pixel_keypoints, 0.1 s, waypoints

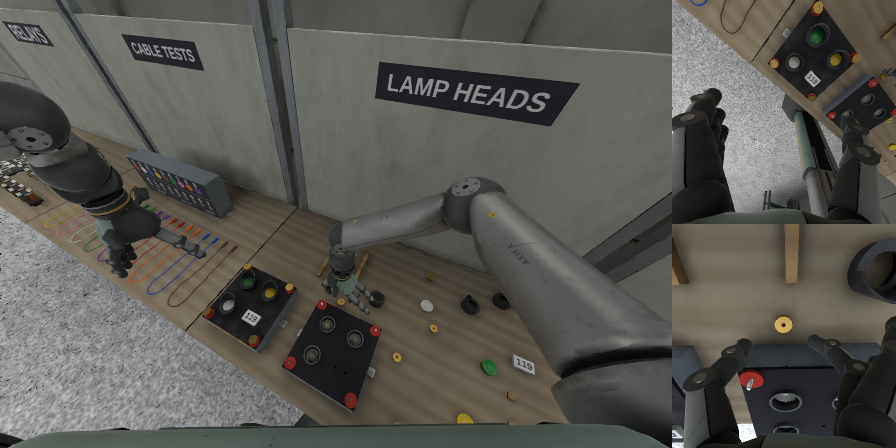R 18 249 776, 0 69 72, 92 28 -27, 62, tips 0 -46 145, 23 102 129, 0 34 147, -23 100 131. L -383 75 494, 0 69 72, 98 -13 13, 126, tips 0 76 145, 23 -74 147, 0 -74 147, -23 -74 147. Base. Camera 801, 0 -69 -73

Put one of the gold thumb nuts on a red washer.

R505581505494601503513613507t500509500i500499501m500498500r500503498 L290492500 B500500500
